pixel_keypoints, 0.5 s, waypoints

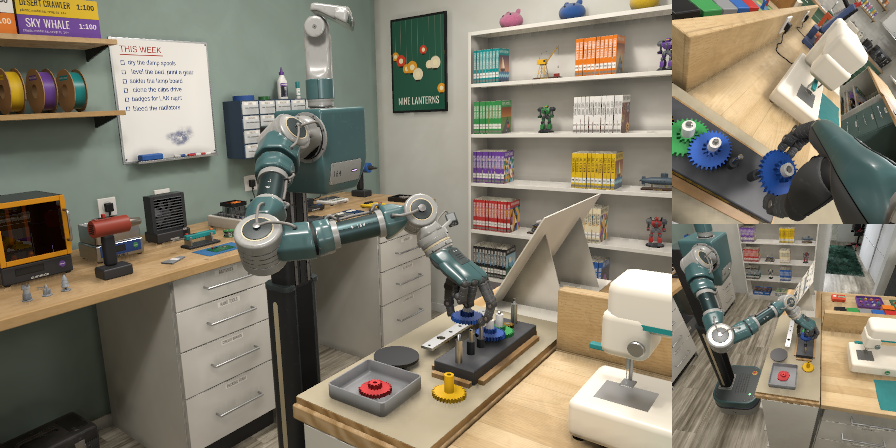R 263 179 1127, 4 98 21, 75 10 -66, 57, tips 15 9 125, 24 81 125, 6 81 125, -10 41 57, -22 41 52. Base. Camera 550, -5 -98 -20

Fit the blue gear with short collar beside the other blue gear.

R643547537629626531657635541t501514499i499493499m500493499r499501499l501500500 B500500500
